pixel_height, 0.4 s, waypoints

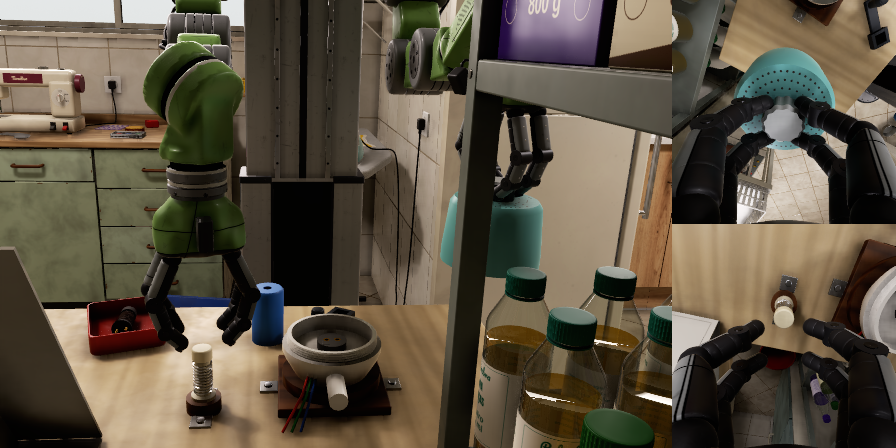R -137 299 613, 0 100 0, 94 0 33, 35, tips 18 -25 147, 18 25 147, -18 25 147, -18 -25 146. L 200 158 728, 0 100 0, -53 0 85, 18, tips 19 16 146, 18 -18 146, -18 -15 146, -18 13 145. Base. Camera 409, 1 28 96, 100 -2 0

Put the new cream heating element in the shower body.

R203357073500500500500t500500500i500500500m500500500r500500500 L498183252500500500485t497472485i506538478m506534480r506469482 B500500500
